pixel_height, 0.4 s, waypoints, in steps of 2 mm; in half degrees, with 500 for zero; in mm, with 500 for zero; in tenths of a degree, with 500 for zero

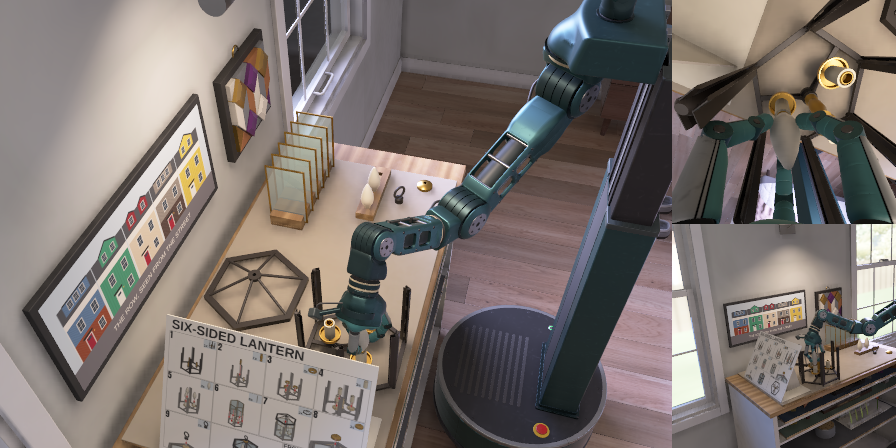R 18 1144 789, -1 100 5, 33 -5 94, 30, tips 0 -23 152, 21 12 152, -20 12 152. Base. Camera 2116, -2 71 70, 100 3 0

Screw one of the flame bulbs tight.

R360337486500479499505t500497500i502501500m498501500 B500500500
